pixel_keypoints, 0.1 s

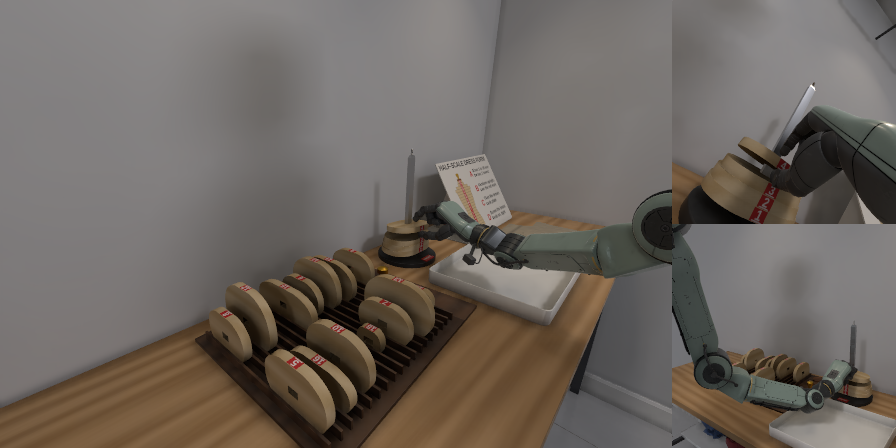R 254 5 931, -54 23 81, -27 -96 9, 14, tips 20 33 149, 21 80 150, 8 52 89, -13 49 80. Camera 416, -2 -95 -31

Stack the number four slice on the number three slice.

R619487495586512495583491496t500500500i499500500m500500500r500500500
